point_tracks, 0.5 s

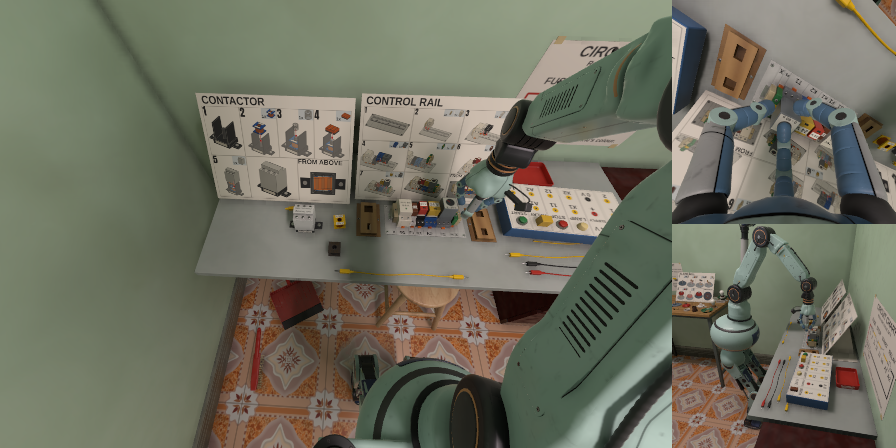R 341 -44 662, 0 50 86, -100 -4 2, 25, tips 0 -21 147, 18 10 146, -18 10 146. Base. Camera 673, 0 -51 -86
0: (491.7, 174.8, 0.559)
1: (476.1, 206.2, 0.662)
2: (458.4, 205.6, 0.663)
3: (0.000, -0.021, 0.147)
4: (0.018, 0.010, 0.146)
5: (-0.018, 0.010, 0.146)
base: (0.000, 0.000, 0.000)

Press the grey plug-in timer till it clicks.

0: (529.8, 189.7, 0.487)
1: (513.5, 222.8, 0.589)
2: (478.3, 221.6, 0.591)
3: (0.000, -0.038, 0.147)
4: (0.032, 0.019, 0.146)
5: (-0.033, 0.019, 0.146)
